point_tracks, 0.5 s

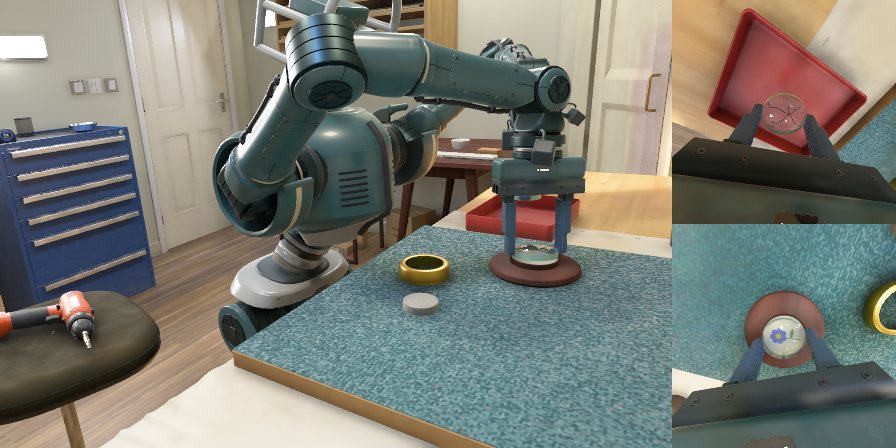R 280 29 705, 4 98 18, -100 3 7, 58. L 364 -68 970, 6 95 30, -32 30 -90, 58. Base. Camera 314, -6 -95 -30
0: (536.5, 157.5, 0.683)
1: (562.7, 242.6, 0.702)
2: (505.6, 244.2, 0.708)
10: (526.8, 125.0, 0.934)
11: (523.7, 192.8, 0.935)
12: (523.2, 183.1, 1.005)
base: (0.000, 0.000, 0.000)

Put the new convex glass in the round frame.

0: (538.0, 160.5, 0.677)
1: (560.5, 244.0, 0.707)
2: (506.3, 245.7, 0.712)
10: (526.8, 125.0, 0.934)
11: (523.8, 192.4, 0.937)
12: (523.2, 183.3, 1.003)
